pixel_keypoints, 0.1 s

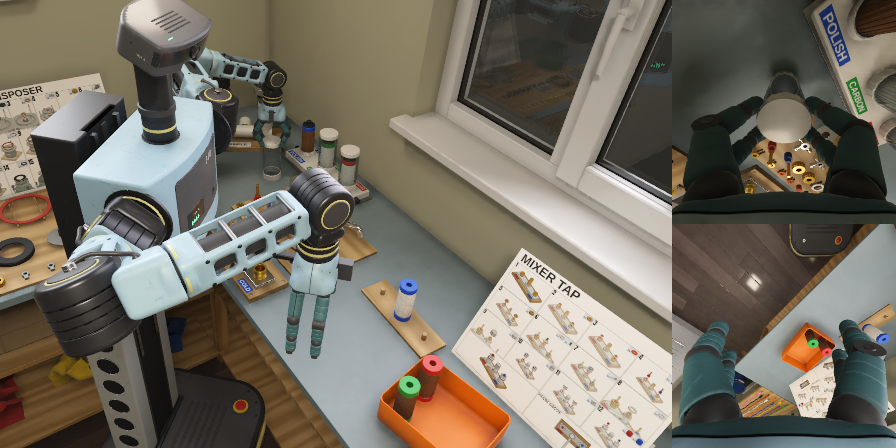R -37 140 873, -8 77 63, 17 -61 77, 112, tips 19 -66 131, 19 66 131, -19 66 131, -19 -66 131. L -203 -263 1777, -8 78 63, 100 5 6, 41, tips 19 29 130, 19 -29 131, -19 -29 130, -19 29 131. Base. Camera 1061, 8 -77 -63

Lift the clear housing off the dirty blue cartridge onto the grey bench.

R480548500 L436324500443376500428374501t499485496i501525491m501526490r501474490 B500500500
